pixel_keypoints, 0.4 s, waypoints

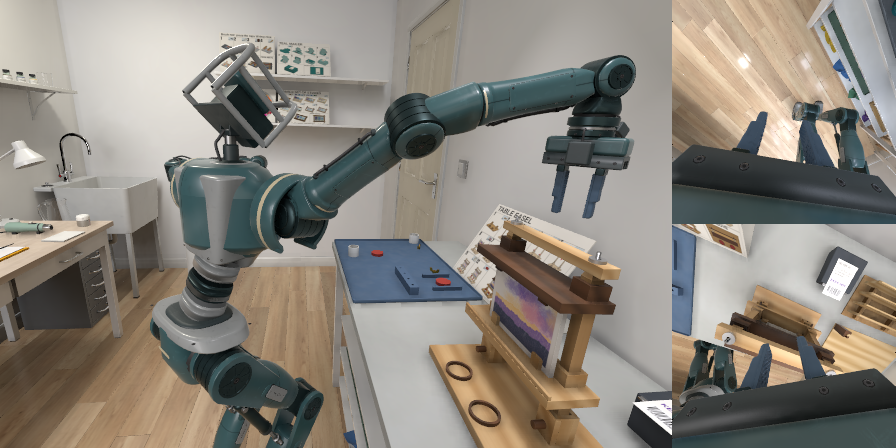R 413 -27 584, -4 96 28, 65 23 -73, 36. L -305 -31 1337, -4 96 27, 72 21 -66, 46. Base. Camera 514, 3 -96 -28

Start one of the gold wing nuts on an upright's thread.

R749369501716470500753479500 L423443500428489500419484500 B535545583
